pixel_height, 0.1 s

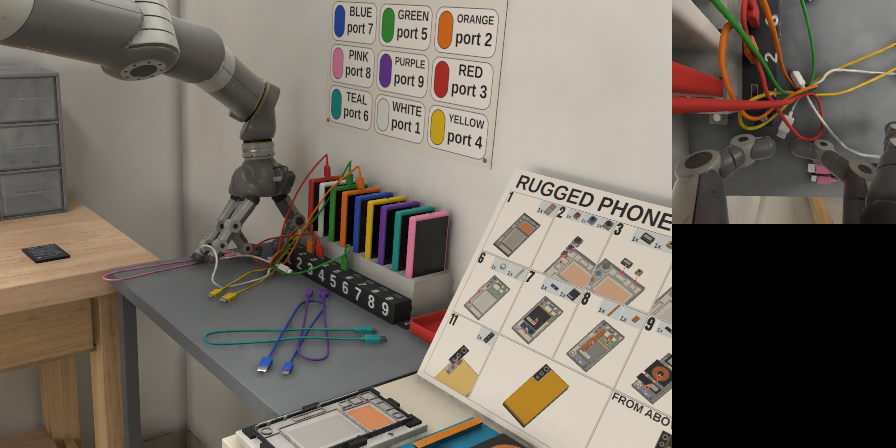R -110 460 1334, 11 98 -18, -82 -1 -58, 18, tips 0 -22 157, 30 125 157, 0 19 160, -30 123 159. Base. Camera 473, 1 29 96, 100 -4 0

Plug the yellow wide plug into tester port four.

R266251013500500500500t500499500i500500500m500500500r500503498 B500500500
